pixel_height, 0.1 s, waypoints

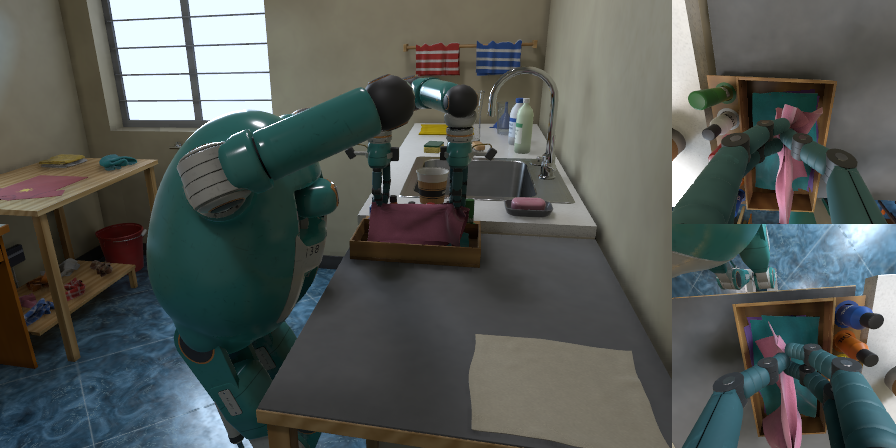R 92 397 1228, 0 100 1, 25 -1 97, 0, tips 0 -2 143, 12 9 144, -12 6 146. L 272 394 1188, 1 100 1, -25 1 -97, 0, tips 0 5 143, 12 -2 147, -12 -8 143. Base. Camera 524, -1 35 94, 100 4 0

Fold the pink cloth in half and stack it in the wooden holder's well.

R380191160500499500501t500514492i500492497m500486493 L460191163500499500500t500485491i500518490m500506498 B500500500
